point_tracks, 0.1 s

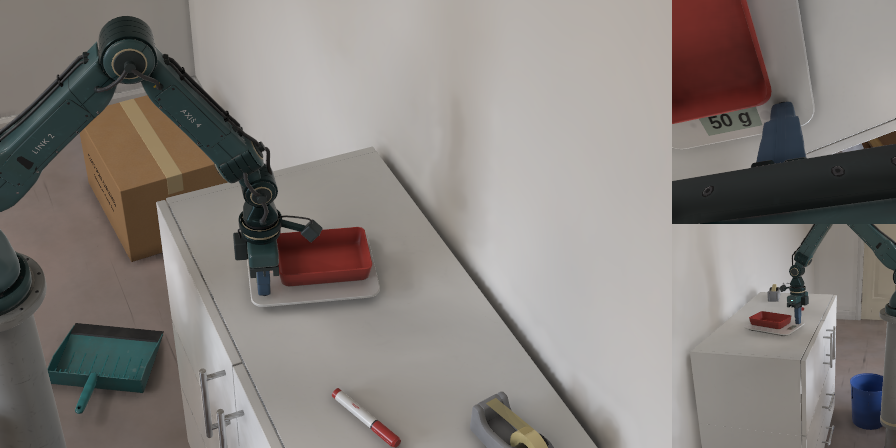R -122 106 1847, 0 76 65, 13 64 -75, 0. Camera 2112, 0 -76 -65
0: (260.0, 231.9, 1.769)
1: (262.4, 281.6, 1.854)
2: (263.4, 289.8, 1.839)

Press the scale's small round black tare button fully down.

0: (260.1, 232.4, 1.770)
1: (262.5, 282.1, 1.855)
2: (263.4, 290.3, 1.840)
